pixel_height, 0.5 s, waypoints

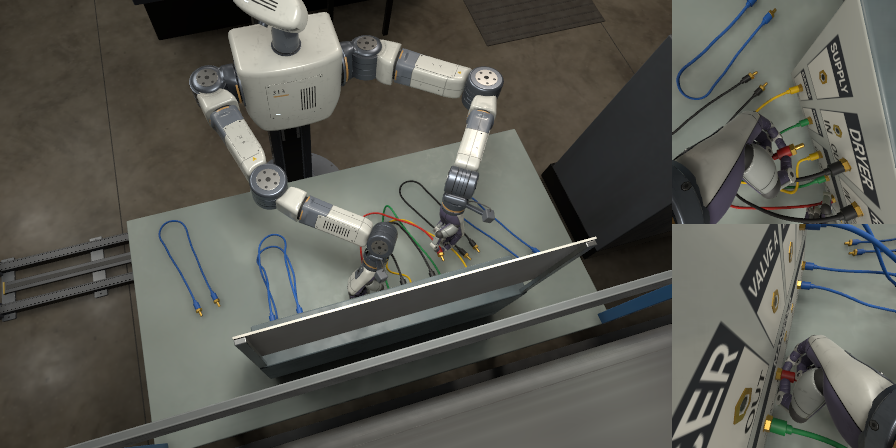R 130 1300 308, 42 77 -48, -91 37 -18, 2, tips 15 35 105, 18 58 110, 6 45 62, -10 43 55, -22 42 50. L 300 1209 433, -53 57 -62, -62 -77 -17, 4, tips 18 -32 107, 18 -57 108, 6 -45 62, -10 -44 56, -22 -42 51. Base. Camera 1350, 2 92 39, 100 -2 0

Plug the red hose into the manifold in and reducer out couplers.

R370303049500500500498t506519488i506473481m500500500r500499500l501500501 L435252140500499499496t500493496i503513492m500500500r500500500l500499499 B500499500
